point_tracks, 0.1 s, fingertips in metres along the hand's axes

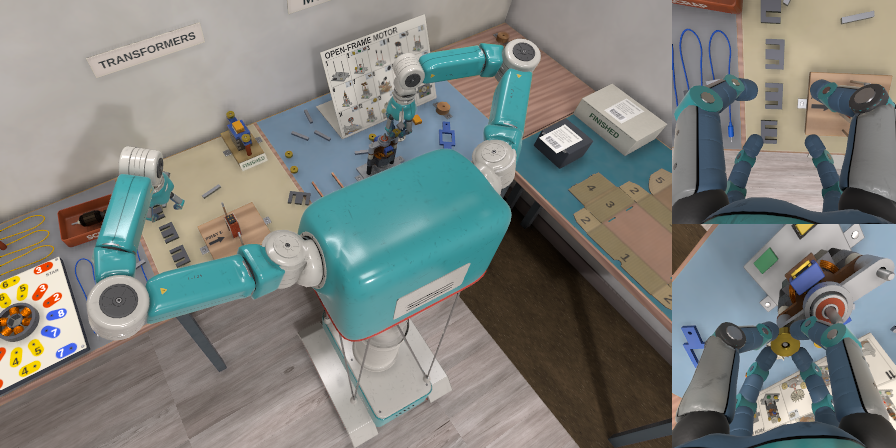R 182 -276 1337, -2 54 84, -60 -68 42, 21, tips 0 -15 124, 16 0 124, 0 19 124, -18 0 124. L -426 -54 1097, -19 29 94, 23 -92 33, 60, tips 0 37 123, 37 0 123, 0 -37 123, -37 0 123. Base. Camera 1128, 1 -54 -84
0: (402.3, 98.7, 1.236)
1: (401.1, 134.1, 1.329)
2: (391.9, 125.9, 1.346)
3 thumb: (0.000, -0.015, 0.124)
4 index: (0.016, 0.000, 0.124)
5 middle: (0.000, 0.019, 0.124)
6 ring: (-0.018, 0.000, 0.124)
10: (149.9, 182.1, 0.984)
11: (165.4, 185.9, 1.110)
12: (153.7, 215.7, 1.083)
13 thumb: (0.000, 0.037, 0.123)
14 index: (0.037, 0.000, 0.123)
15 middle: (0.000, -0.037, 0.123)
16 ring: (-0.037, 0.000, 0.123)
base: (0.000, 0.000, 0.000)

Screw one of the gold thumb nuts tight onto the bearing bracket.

0: (402.1, 98.9, 1.236)
1: (397.2, 133.0, 1.331)
2: (395.5, 127.0, 1.344)
3 thumb: (0.000, -0.003, 0.117)
4 index: (-0.003, 0.000, 0.112)
5 middle: (0.000, -0.003, 0.112)
6 ring: (0.003, 0.000, 0.112)
10: (149.9, 182.0, 0.984)
11: (165.4, 185.8, 1.110)
12: (153.6, 215.6, 1.084)
13 thumb: (0.000, 0.038, 0.124)
